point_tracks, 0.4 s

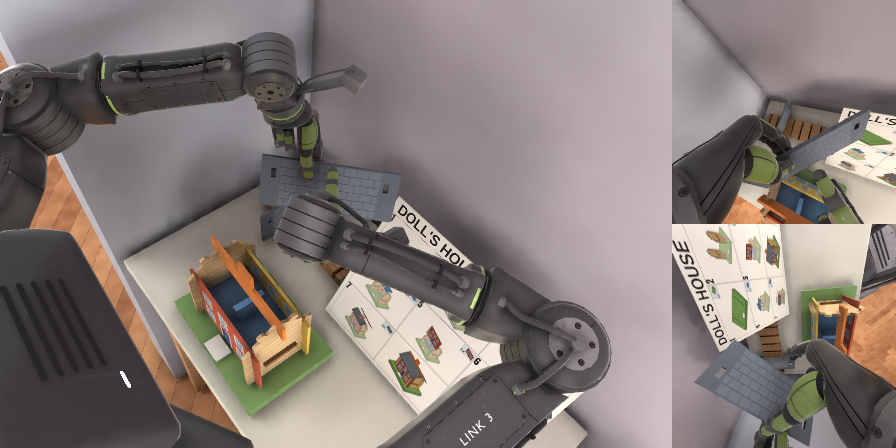R -11 -24 806, 8 -59 81, -11 80 59, 96, tips 15 -12 123, 24 106 124, 7 106 125, -10 40 66, -21 39 59. L -42 -86 828, 8 83 55, -8 56 -83, 1, tips 15 -38 125, 24 -55 125, 7 -54 126, -10 -43 56, -22 -42 51. Base. Camera 1744, 7 -58 -81
0: (319.7, 257.4, 0.709)
1: (331.7, 175.1, 0.772)
2: (324.0, 236.9, 0.840)
3: (0.015, -0.012, 0.123)
4: (0.024, 0.106, 0.124)
5: (0.007, 0.106, 0.125)
6: (-0.010, 0.040, 0.066)
7: (-0.021, 0.039, 0.059)
10: (299.6, 95.1, 0.762)
11: (307.8, 171.8, 0.819)
12: (309.4, 165.4, 0.836)
13: (0.015, -0.038, 0.125)
14: (0.024, -0.055, 0.125)
15: (0.007, -0.054, 0.126)
16: (-0.010, -0.043, 0.056)
17: (-0.022, -0.042, 0.051)
base: (0.000, 0.000, 0.000)

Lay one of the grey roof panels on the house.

0: (319.9, 257.6, 0.709)
1: (331.8, 175.3, 0.772)
2: (324.2, 237.1, 0.840)
5: (0.006, 0.106, 0.125)
6: (-0.010, 0.040, 0.065)
7: (-0.021, 0.039, 0.060)
10: (301.9, 97.0, 0.762)
11: (310.0, 173.8, 0.818)
12: (311.6, 167.9, 0.835)
13: (0.015, -0.051, 0.120)
14: (0.023, -0.049, 0.123)
15: (0.005, -0.048, 0.123)
16: (-0.011, -0.043, 0.056)
17: (-0.021, -0.041, 0.051)
